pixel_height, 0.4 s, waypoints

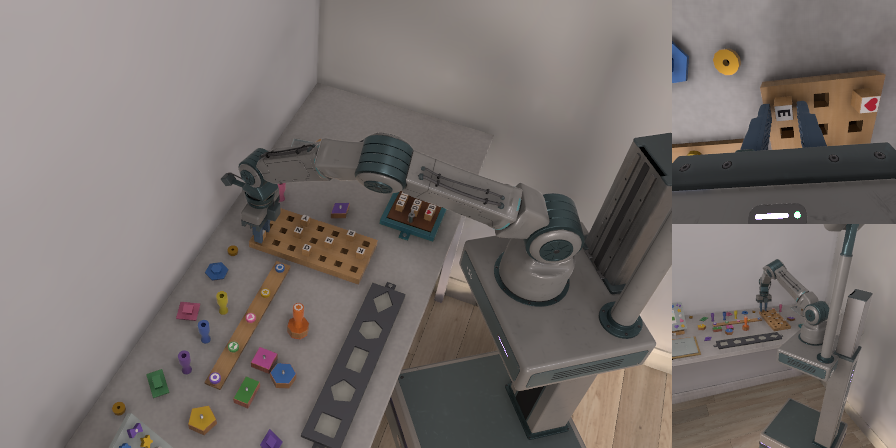R -116 1370 1157, 0 100 1, 38 -1 92, 28. Base. Camera 1413, 4 75 66, 100 -5 0

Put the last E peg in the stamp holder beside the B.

R261231043500499500472 B500500500
